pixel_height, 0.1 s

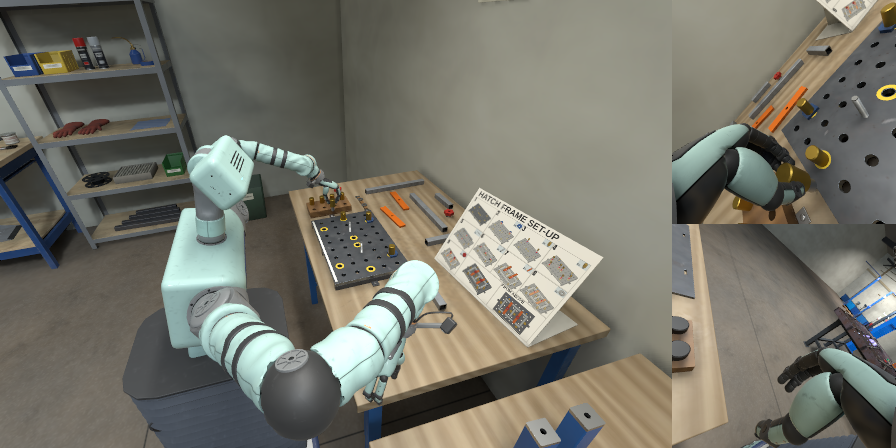R 62 591 347, 0 100 0, -64 0 -76, 45, tips 12 10 104, 18 68 105, 3 68 106. L -53 676 1228, 0 100 0, -97 0 -26, 17, tips 13 -25 104, 18 -55 105, 3 -55 105. Base. Camera 762, -3 54 84, 100 5 0

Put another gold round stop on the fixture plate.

R385385170500500500501t500499500i500500500m500501500 L329207079500500499485t501488496i499507498m500505498 B500500500
